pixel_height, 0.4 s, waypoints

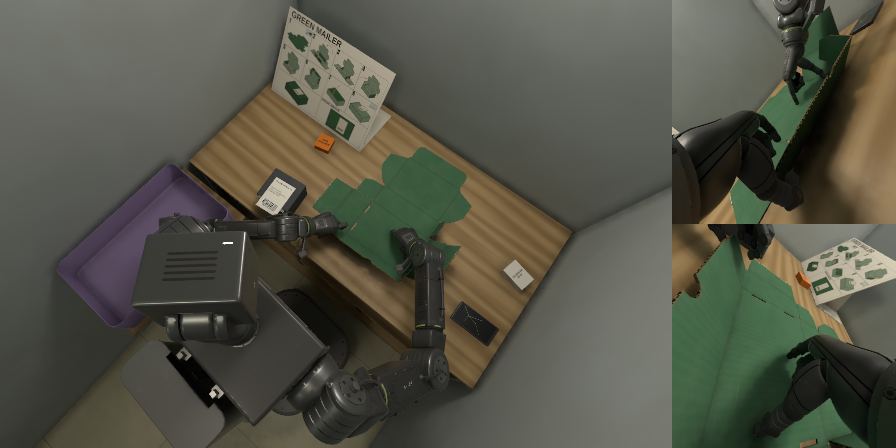R 211 1193 325, 0 100 0, -39 0 92, 62, tips 13 -11 102, 13 89 103, 5 37 62, -9 34 56, -18 33 50. L 2 1164 360, 26 96 9, -91 28 -31, 29, tips 13 -11 91, 13 -68 91, 5 -37 62, -8 -34 56, -18 -32 50. Base. Camera 1223, 1 95 32, 100 -1 0

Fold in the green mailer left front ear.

R397245017500500501485t502506501i501496501r500500501l500500500 L337227054500503500501t500500500i500500500m500500499r500500500l500500500 B500500500
